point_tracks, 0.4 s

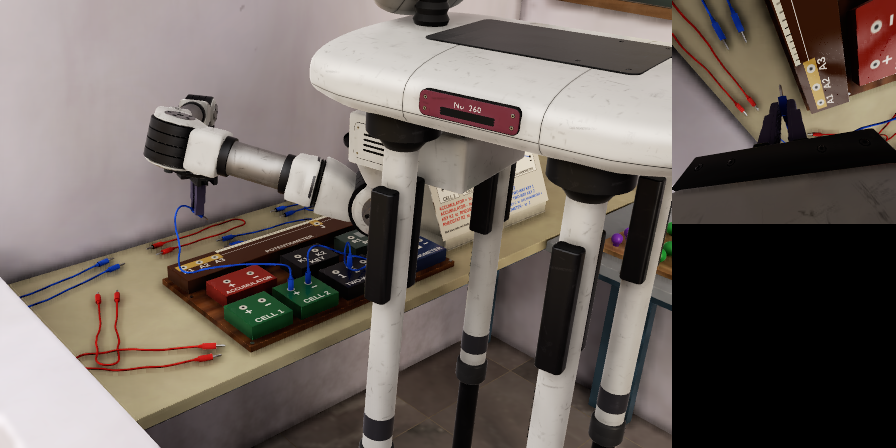R -309 -36 1784, -9 91 40, 50 39 -78, 10. Base. Camera 1676, 3 -91 -42
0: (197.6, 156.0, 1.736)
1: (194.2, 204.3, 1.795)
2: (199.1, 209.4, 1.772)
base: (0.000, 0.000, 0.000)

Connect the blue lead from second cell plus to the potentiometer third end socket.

0: (232.4, 166.2, 1.719)
1: (209.8, 210.3, 1.769)
2: (209.5, 214.1, 1.751)
